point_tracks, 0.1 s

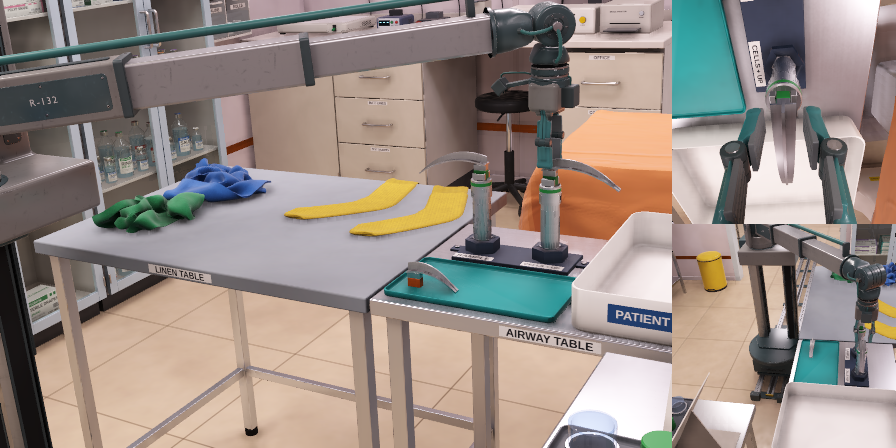R 372 -117 1561, 7 95 32, 56 -30 77, 32. Base. Camera 608, -7 -95 -32
0: (548.9, 87.3, 1.523)
1: (543.0, 159.5, 1.541)
2: (554.3, 152.3, 1.580)
base: (0.000, 0.000, 0.000)

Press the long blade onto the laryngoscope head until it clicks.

0: (549.4, 77.6, 1.517)
1: (542.6, 150.8, 1.531)
2: (555.9, 142.5, 1.578)
